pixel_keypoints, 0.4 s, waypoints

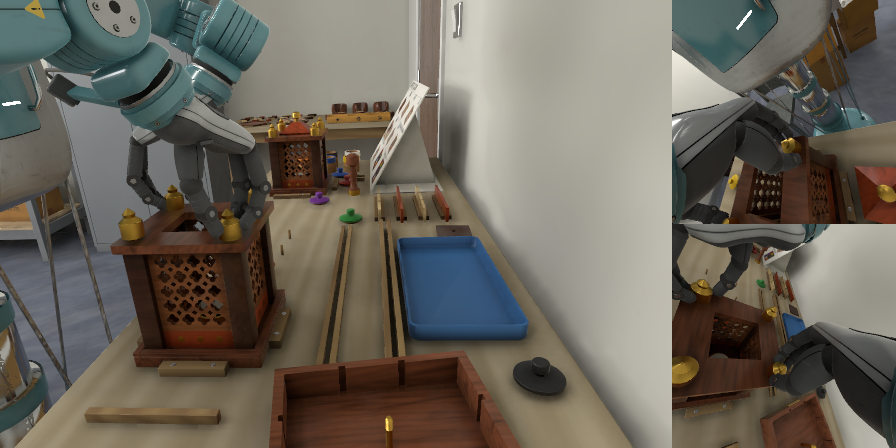R -118 -4 480, 5 94 35, 67 -29 69, 15, tips 15 32 124, 25 63 125, 6 62 125. L -218 -40 596, 5 94 35, 91 -19 38, 25, tips 16 -27 125, 24 -67 126, 6 -67 126. Base. Camera 1153, -5 -94 -34

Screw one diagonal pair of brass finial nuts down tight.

R375324501384497512399489490t504530487i497485494m500488495 L321319501348447524327463476t499501500i500500500m500499500 B500500500
